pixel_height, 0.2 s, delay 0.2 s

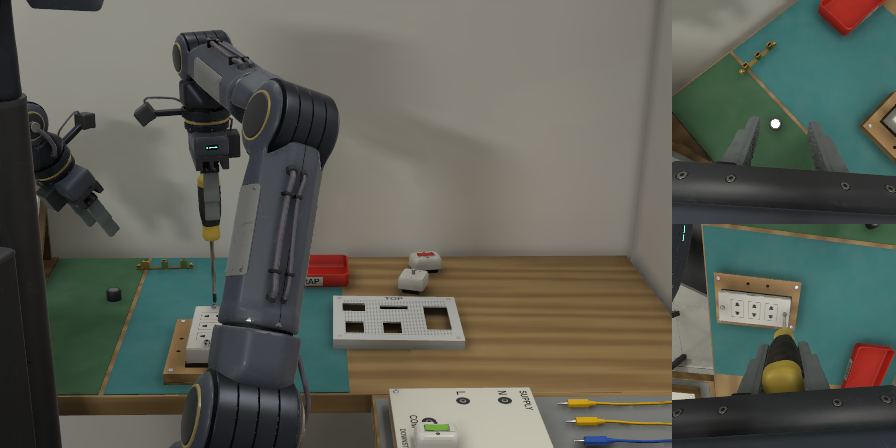R -181 515 1439, 1 100 -1, -22 1 98, 29. L -372 582 1552, 39 84 38, 70 0 -71, 50. Base. Camera 726, 0 35 94, 100 0 0

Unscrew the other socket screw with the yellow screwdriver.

R209211204500557500471 L099222144 B500500500
